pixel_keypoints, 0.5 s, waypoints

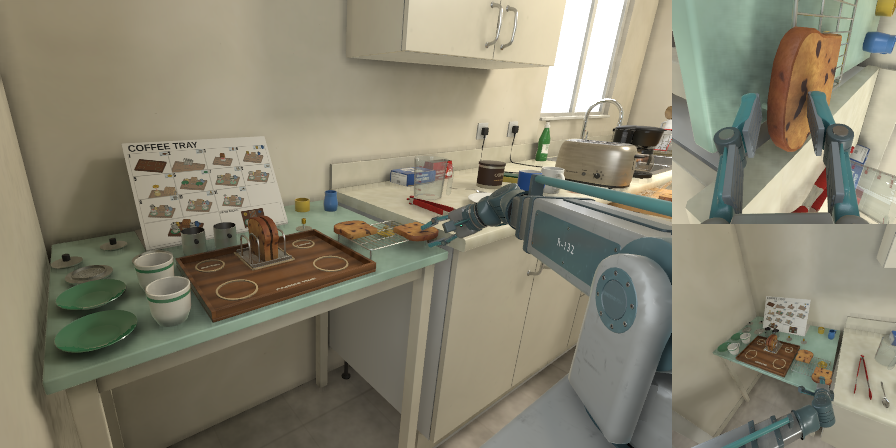R 257 29 1010, -59 33 74, -38 -92 10, 37. Base. Camera 398, 1 -95 -33

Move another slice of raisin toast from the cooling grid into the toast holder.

R631492500597525501590504499 B500500500
